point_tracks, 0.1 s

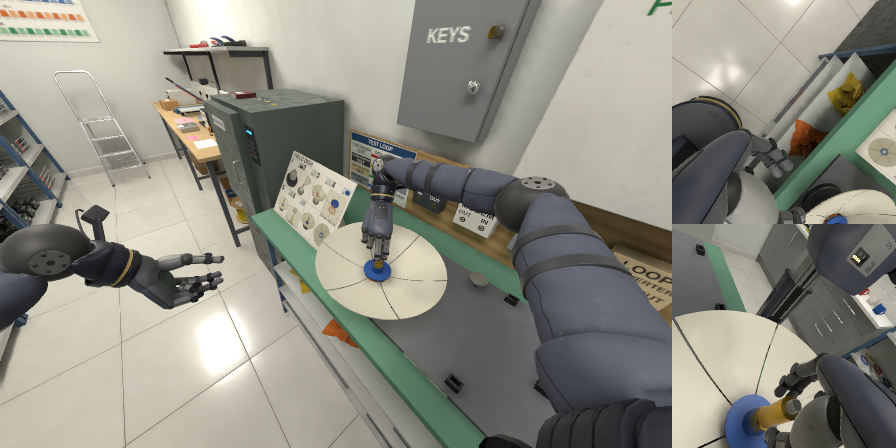R 123 74 621, 0 80 60, -20 59 -78, 33, tips 15 23 124, 24 71 125, 6 71 125, -10 40 66, -21 39 60. L -250 95 466, 81 -6 59, 34 -77 -54, 41, tips 15 -19 125, 23 -75 126, 7 -75 125, -10 -40 66, -21 -39 60. Base. Camera 1471, 0 -79 -61
0: (385.3, 214.1, 0.549)
1: (379.8, 243.4, 0.642)
2: (378.9, 256.4, 0.600)
3: (0.015, 0.023, 0.124)
4: (0.024, 0.071, 0.125)
5: (0.006, 0.071, 0.125)
6: (-0.010, 0.040, 0.066)
7: (-0.021, 0.039, 0.060)
10: (138.3, 281.0, 0.395)
11: (215.3, 258.4, 0.449)
12: (214.0, 277.9, 0.483)
13: (0.015, -0.019, 0.125)
14: (0.023, -0.075, 0.126)
15: (0.007, -0.075, 0.125)
16: (-0.010, -0.040, 0.066)
17: (-0.021, -0.039, 0.060)
base: (0.000, 0.000, 0.000)

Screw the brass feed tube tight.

0: (385.2, 214.1, 0.548)
1: (379.7, 244.3, 0.638)
2: (378.9, 255.4, 0.603)
3: (0.015, 0.027, 0.124)
4: (0.024, 0.066, 0.125)
5: (0.006, 0.067, 0.125)
7: (-0.021, 0.039, 0.059)
10: (138.4, 280.9, 0.395)
11: (215.4, 258.5, 0.449)
12: (214.0, 278.0, 0.482)
13: (0.015, -0.018, 0.125)
16: (-0.010, -0.041, 0.066)
17: (-0.021, -0.039, 0.059)
